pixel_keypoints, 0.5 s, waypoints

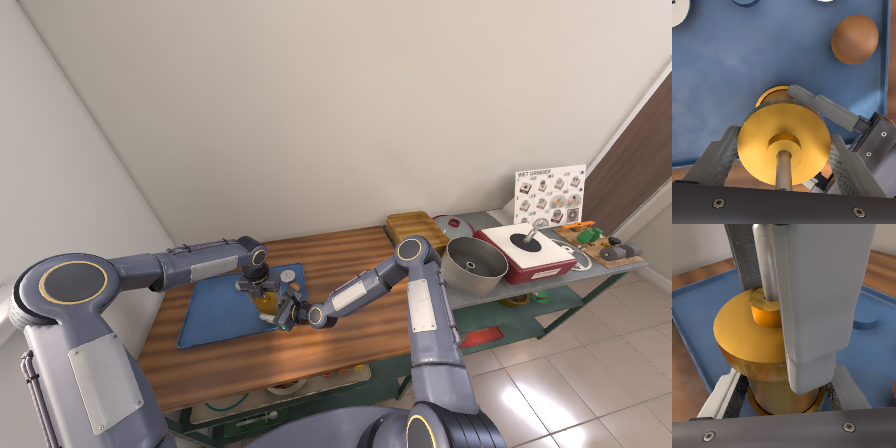R -225 287 766, -84 10 53, 38 -59 71, 60. L -227 244 731, 0 77 64, 100 1 -2, 75. Base. Camera 754, 0 -77 -64

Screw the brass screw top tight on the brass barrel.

R460629500426642494441607505 L422576500447610499414610500 B500500500
